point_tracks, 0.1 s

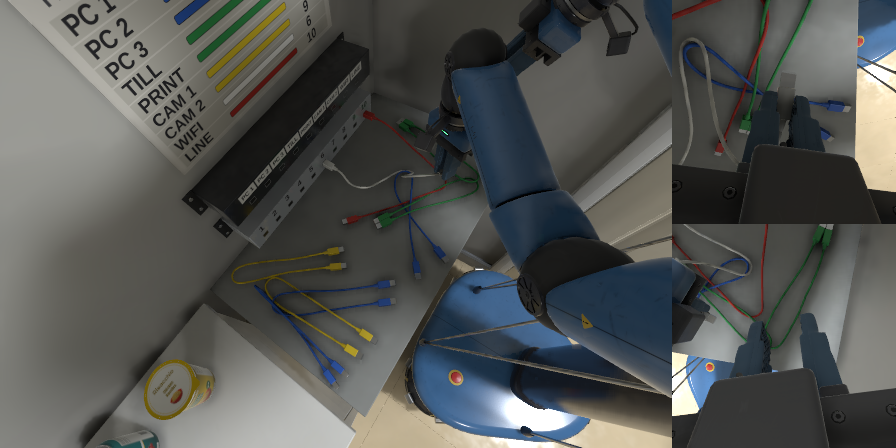R 289 -270 542, -35 27 90, 29 -88 38, 28. L 219 -110 612, 12 53 84, 50 70 -51, 13. Base. Camera 1464, -13 -42 -90
0: (567.5, 10.3, 0.434)
1: (496.5, 80.3, 0.533)
2: (498.9, 61.7, 0.551)
10: (457.4, 119.2, 0.512)
11: (449.9, 173.1, 0.604)
12: (438.7, 163.2, 0.621)
base: (0.000, 0.000, 0.000)

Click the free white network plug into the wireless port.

0: (567.5, 10.3, 0.434)
1: (496.4, 80.3, 0.533)
2: (498.8, 61.7, 0.551)
10: (454.6, 110.8, 0.502)
11: (441.8, 161.8, 0.603)
12: (433.2, 156.6, 0.611)
